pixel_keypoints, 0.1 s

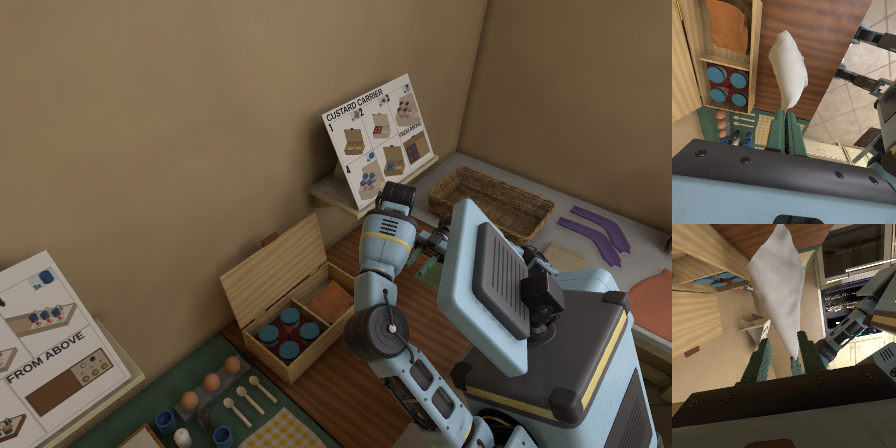R 233 128 1240, -66 59 -46, 74 44 -50, 37. L 115 116 1059, -12 83 54, 75 43 -50, 2. Base. Camera 1141, 0 -76 -65

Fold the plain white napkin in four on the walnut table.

L553509500549572498540563502 B500500500
